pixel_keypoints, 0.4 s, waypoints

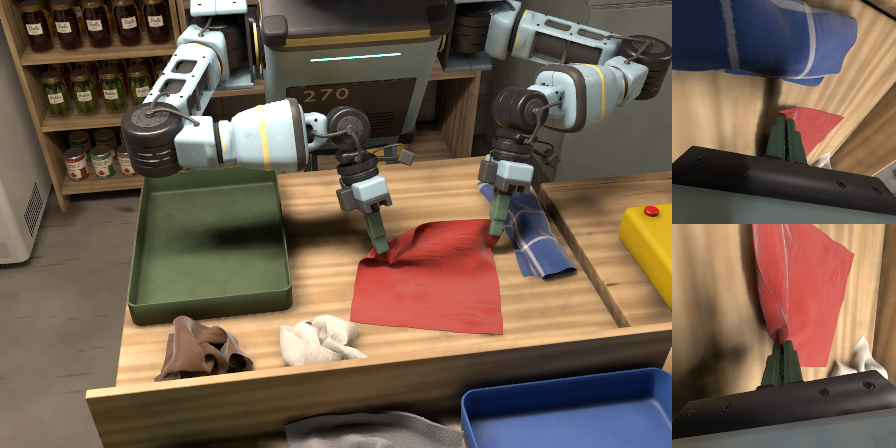R 76 36 1210, 28 93 25, 29 16 -94, 3. L 278 7 1238, -16 96 21, 12 23 -97, 2. Base. Camera 832, -1 -78 -62

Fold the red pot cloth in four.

R523428545536523541541527537 L657402543649501541646498537 B500500500
